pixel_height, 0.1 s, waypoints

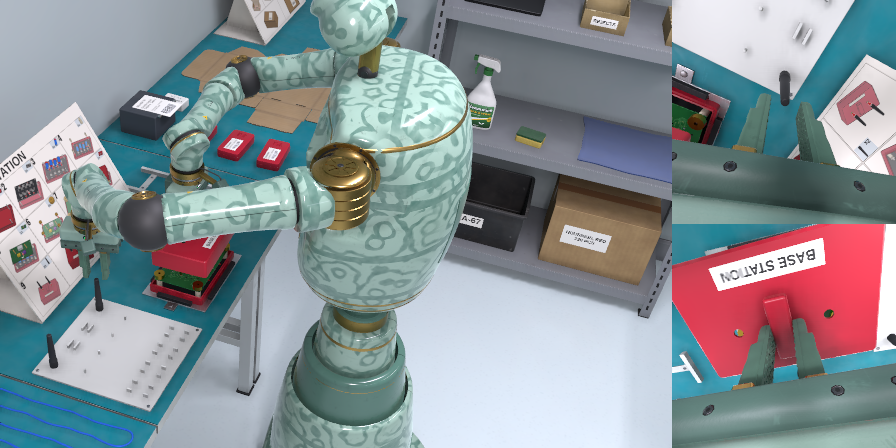R -211 1090 1369, 1 100 0, -27 0 -96, 19. L -378 1122 1233, 0 100 0, -100 0 4, 27. Base. Camera 1226, 6 61 79, 100 -10 0

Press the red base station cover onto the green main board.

R188224134499503501490 L095270104 B500500500
